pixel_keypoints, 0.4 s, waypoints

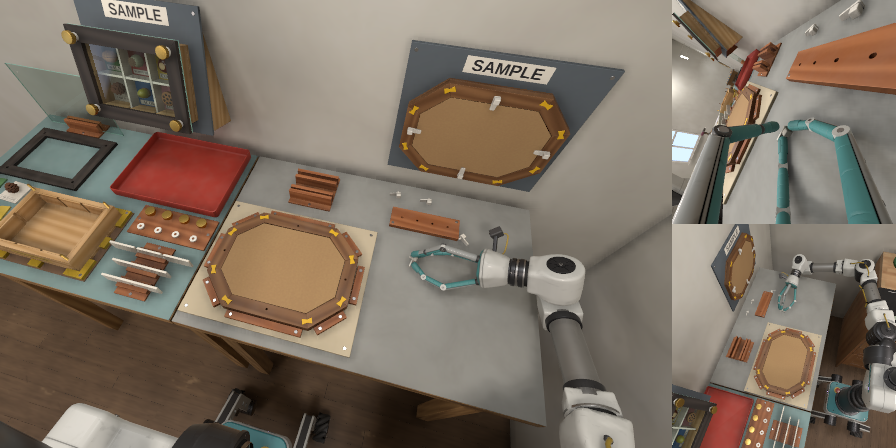R 200 85 805, -83 -8 55, 38 64 67, 17, tips 0 -15 199, 13 6 199, -14 6 199. Base. Camera 1583, 1 -55 -84

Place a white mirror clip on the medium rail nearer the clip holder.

R629558492577544498580554491t500504500i497500500m503500500 B500500500
